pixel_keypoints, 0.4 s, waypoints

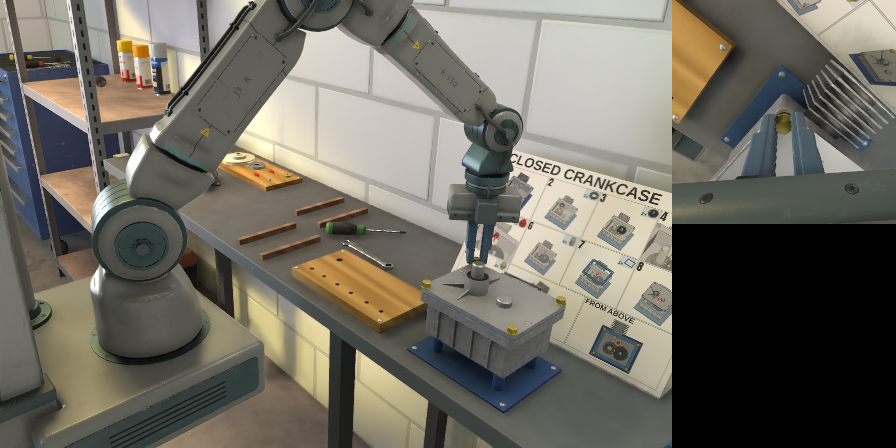R 239 54 981, -1 92 40, 100 5 -8, 11. Base. Camera 582, 2 -91 -40

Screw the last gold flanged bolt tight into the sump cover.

R648447500633542508645551491 B500500500
